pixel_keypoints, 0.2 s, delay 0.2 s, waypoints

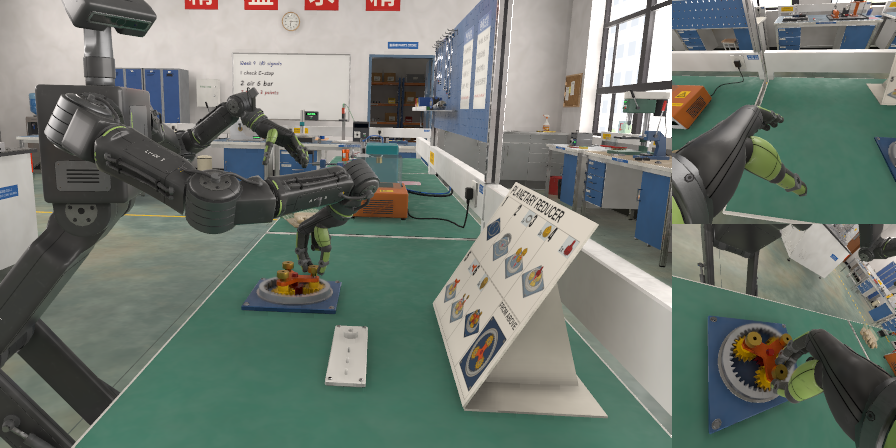R -48 90 1202, -2 98 21, -74 -16 65, 21, tips 15 26 125, 24 62 126, 6 62 126, -10 40 66, -21 39 60. L -143 -179 1597, 16 93 -34, -95 5 -32, 96, tips 15 12 123, 21 -106 124, 4 -106 125, -13 -107 122, -28 -104 102. Base. Camera 399, 2 -98 -20

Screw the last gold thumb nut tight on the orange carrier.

R478479500477564501477560498t502522494i498490497m500492496r500500497l500500497 L444350500429405500469404499 B500501500
